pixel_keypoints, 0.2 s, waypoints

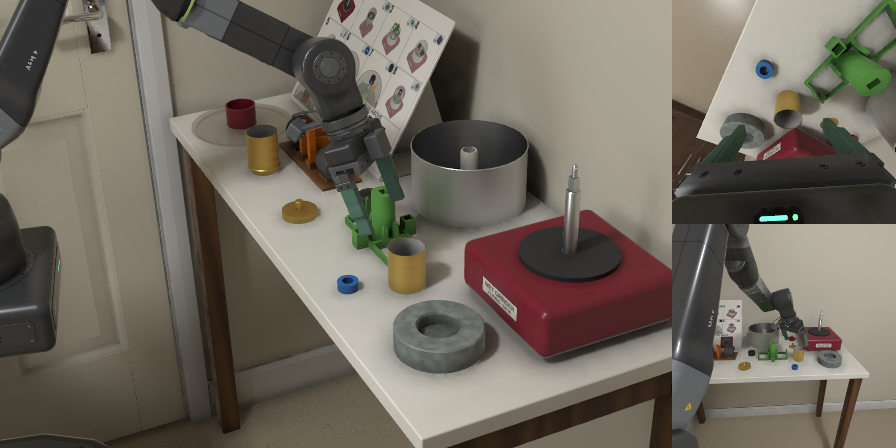R 64 -21 1616, 36 89 28, 40 -42 81, 110. Base. Camera 1683, -5 -87 -49

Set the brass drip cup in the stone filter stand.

R519370502528511504568454499 B500500500
